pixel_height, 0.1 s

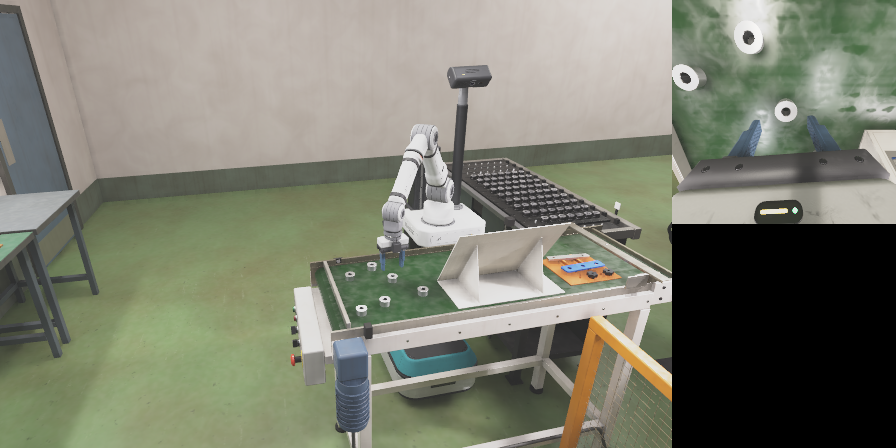R 189 859 1515, 0 100 0, 96 0 29, 66. Base. Camera 932, -1 41 91, 100 3 0

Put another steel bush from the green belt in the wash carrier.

R390265073500500500500 B500500500
